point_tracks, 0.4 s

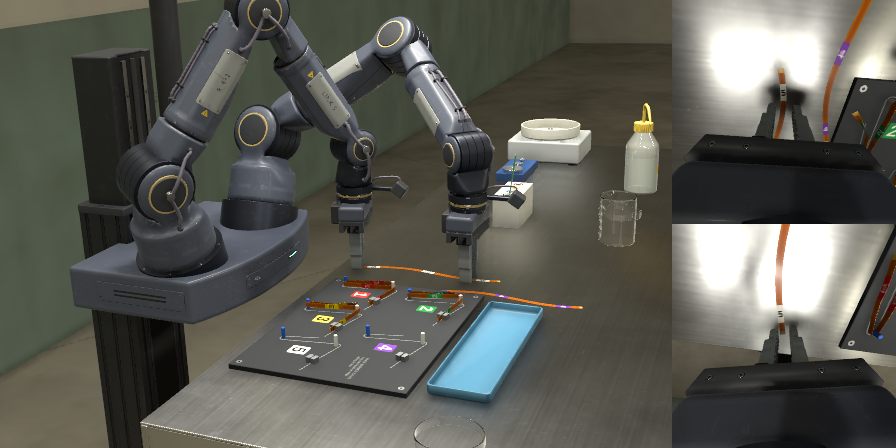R 41 70 1782, 4 96 29, -18 29 -94, 15. L 239 89 1691, 4 96 29, -42 28 -86, 23. Base. Camera 1454, -4 -96 -29
0: (354.4, 199.1, 1.747)
1: (358.1, 256.9, 1.798)
2: (355.2, 263.0, 1.765)
10: (467.2, 208.6, 1.656)
11: (463.8, 276.5, 1.673)
12: (471.0, 268.6, 1.710)
base: (0.000, 0.000, 0.000)

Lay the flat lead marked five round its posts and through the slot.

0: (354.3, 199.5, 1.747)
1: (357.4, 258.5, 1.791)
2: (355.8, 262.0, 1.773)
10: (467.2, 209.0, 1.657)
11: (465.7, 274.7, 1.683)
12: (469.1, 271.0, 1.700)
